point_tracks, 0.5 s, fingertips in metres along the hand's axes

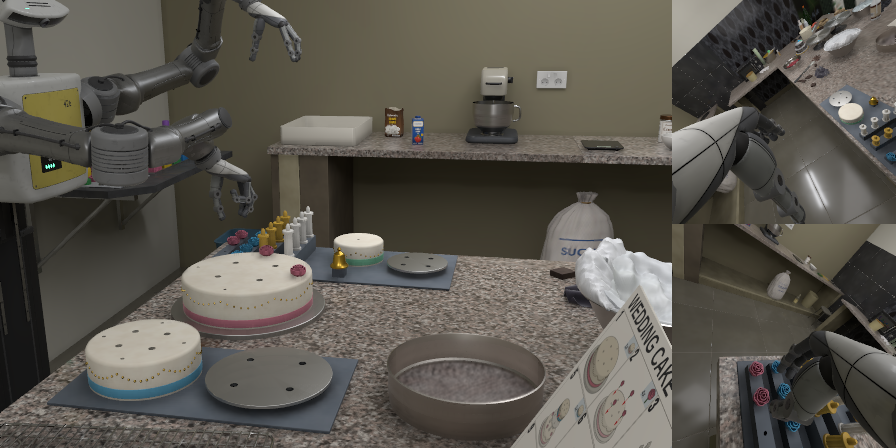R -256 -28 1774, 1 96 26, 81 -16 57, 42, tips 14 22 134, 26 80 136, 7 80 136, -11 44 71. L -172 -455 1954, 1 97 26, -97 -5 23, 104, tips 9 10 133, 25 -112 135, 6 -113 135, -11 -113 131. Base. Camera 547, -1 -96 -26
0: (228.8, 163.6, 1.743)
1: (220.1, 213.4, 1.757)
2: (242.3, 209.6, 1.792)
3 thumb: (0.014, 0.022, 0.134)
4 index: (0.026, 0.080, 0.136)
5 middle: (0.007, 0.080, 0.136)
6 ring: (-0.011, 0.044, 0.071)
10: (270.4, 9.7, 1.923)
11: (250.3, 55.7, 1.968)
12: (293.6, 55.7, 1.940)
13 thumb: (0.009, 0.010, 0.133)
14 index: (0.025, -0.112, 0.135)
15 middle: (0.006, -0.113, 0.135)
16 ring: (-0.011, -0.113, 0.131)
base: (0.000, 0.000, 0.000)

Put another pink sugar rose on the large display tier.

0: (228.7, 165.8, 1.747)
1: (220.0, 215.5, 1.760)
2: (242.0, 211.6, 1.796)
3 thumb: (0.013, 0.022, 0.135)
10: (270.3, 9.7, 1.922)
11: (250.3, 55.7, 1.968)
12: (293.6, 55.6, 1.940)
